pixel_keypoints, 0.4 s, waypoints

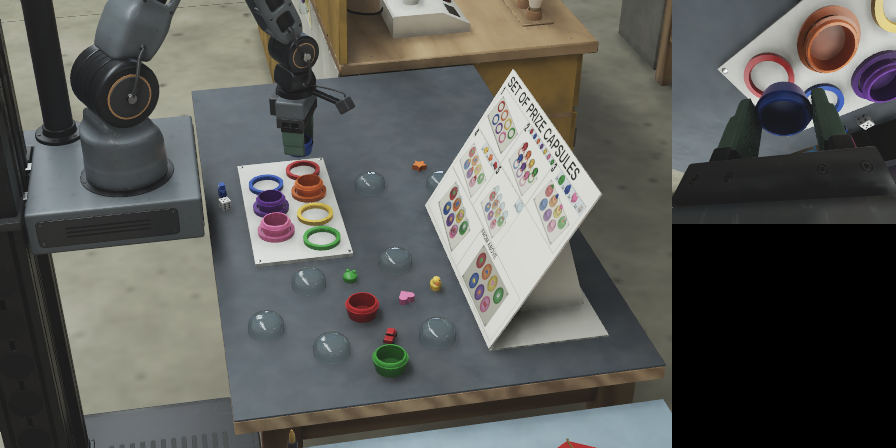R -70 -157 2081, 3 83 56, -24 55 -80, 52. Base. Camera 1084, -2 -84 -55

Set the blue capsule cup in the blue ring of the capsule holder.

R425307490436381489422407492 B500500500
